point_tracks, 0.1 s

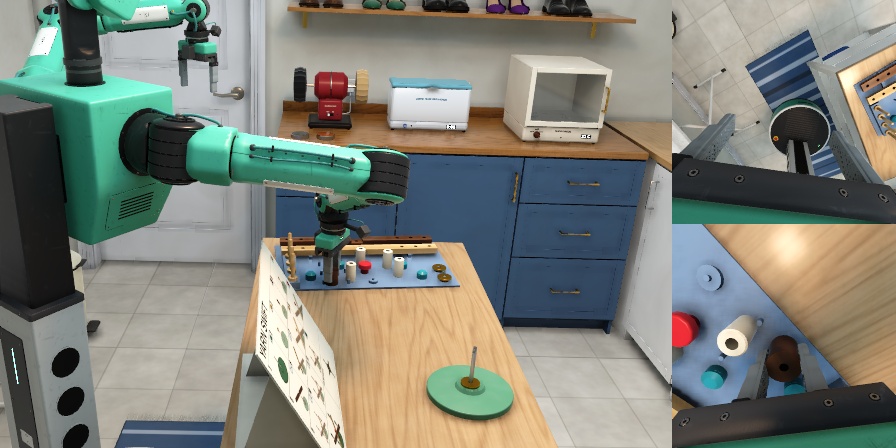R -11 129 1808, -3 93 37, -42 33 -85, 33. L -392 -397 2012, -4 93 37, 80 25 -55, 110. Base. Camera 818, 4 -93 -37
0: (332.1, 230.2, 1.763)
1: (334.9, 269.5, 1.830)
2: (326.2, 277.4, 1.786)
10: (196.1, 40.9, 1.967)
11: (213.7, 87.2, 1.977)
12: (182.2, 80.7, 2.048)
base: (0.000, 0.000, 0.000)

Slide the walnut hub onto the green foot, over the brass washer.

0: (332.2, 227.5, 1.761)
1: (332.4, 269.4, 1.814)
2: (329.1, 272.3, 1.797)
10: (196.1, 40.9, 1.968)
11: (213.7, 87.2, 1.977)
12: (182.2, 80.7, 2.048)
